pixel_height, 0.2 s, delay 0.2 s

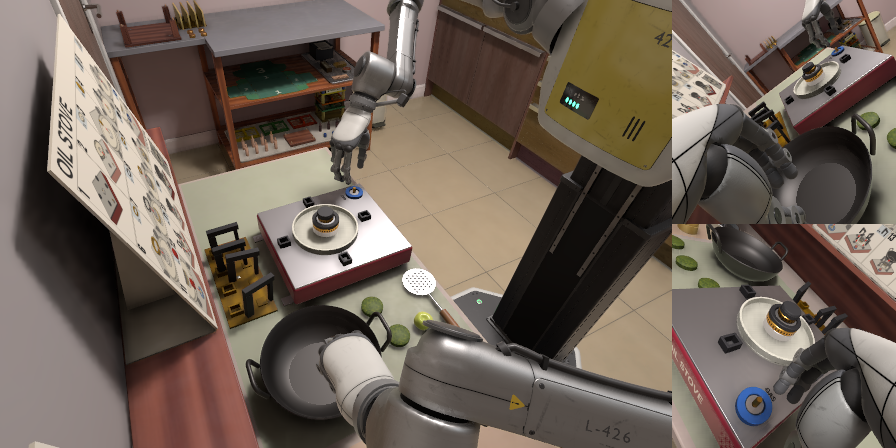R 48 588 797, 5 100 -4, -60 0 -80, 54, tips 12 12 134, 26 82 136, 7 82 135, -11 43 71. L 27 541 247, -9 98 19, 42 20 -88, 26, tips 15 -30 134, 25 -71 135, 7 -72 135, -11 -43 71. Base. Camera 699, 1 69 72, 100 -1 0

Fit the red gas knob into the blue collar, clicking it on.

R349170098504553503492t501506500i500498500m500498500r500500501 L350381158500500500501t500500500i500500500m500500500r500500500 B500500500
